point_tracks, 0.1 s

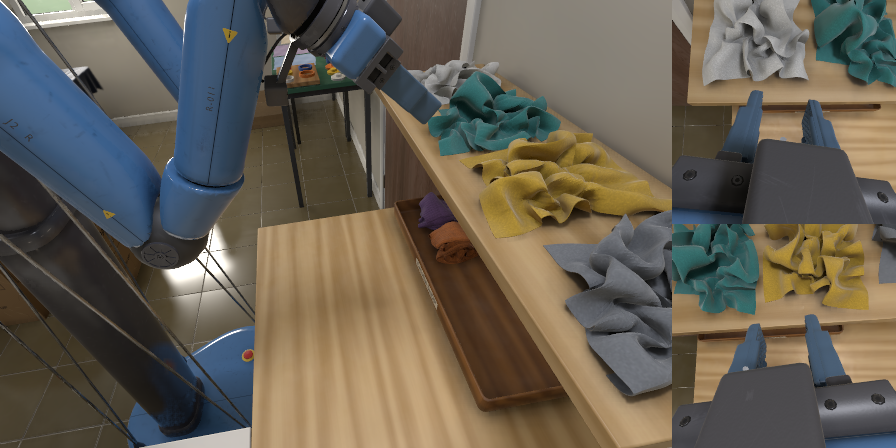R 91 -142 415, 75 37 55, 24 61 -75, 40. L 50 -331 641, 77 50 40, -3 65 -76, 40. Base. Camera 668, -8 -76 -65
0: (336.3, 28.1, 0.350)
1: (405.1, 89.3, 0.438)
2: (426.6, 108.1, 0.393)
10: (309.0, -17.4, 0.594)
11: (364.2, 39.2, 0.618)
12: (363.1, 30.3, 0.664)
base: (0.000, 0.000, 0.000)

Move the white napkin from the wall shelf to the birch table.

0: (337.7, 24.8, 0.366)
1: (402.4, 84.9, 0.455)
2: (423.5, 102.3, 0.411)
10: (311.8, -16.6, 0.602)
11: (365.6, 39.7, 0.627)
12: (364.7, 30.9, 0.673)
